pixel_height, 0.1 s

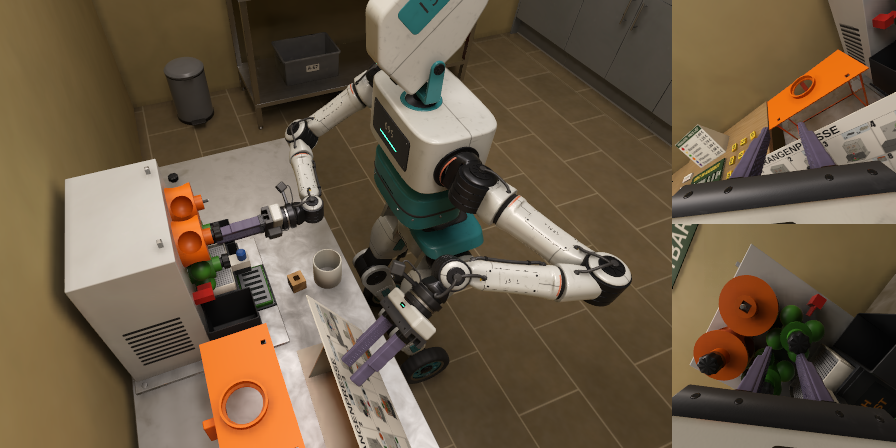R -304 929 774, -93 1 -36, -14 91 39, 45. L 35 842 375, -70 50 -50, -24 50 83, 52. Base. Camera 1190, 0 75 66, 100 0 0

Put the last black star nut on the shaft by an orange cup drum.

R218231279513500507499 L354366349500500500500
